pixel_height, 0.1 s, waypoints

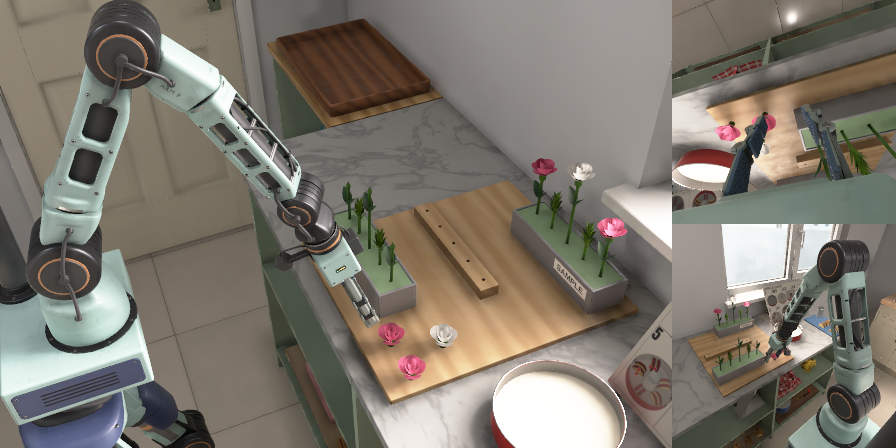R -10 950 918, 30 95 11, -35 1 94, 62. Base. Camera 1042, -4 64 77, 100 6 0

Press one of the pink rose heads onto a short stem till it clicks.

R364323076499497498500 B501500500
